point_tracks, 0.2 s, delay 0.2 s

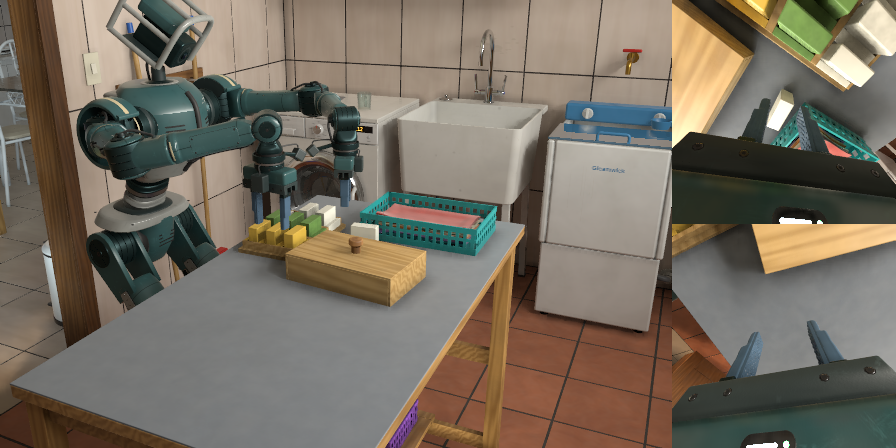R -140 -7 1504, 1 94 35, 85 18 -50, 60. L 25 -64 1781, 1 94 34, 11 -34 93, 36. Base. Camera 693, -1 -94 -35
0: (268.3, 166.5, 1.461)
1: (256.1, 216.5, 1.523)
2: (285.6, 223.0, 1.484)
10: (344.3, 152.8, 1.739)
11: (345.7, 194.9, 1.807)
12: (343.4, 201.7, 1.754)
base: (0.000, 0.000, 0.000)

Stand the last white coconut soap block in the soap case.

0: (268.4, 166.5, 1.461)
1: (256.2, 216.5, 1.523)
2: (285.6, 223.0, 1.484)
10: (360.8, 158.1, 1.740)
11: (364.0, 199.9, 1.806)
12: (357.7, 206.7, 1.756)
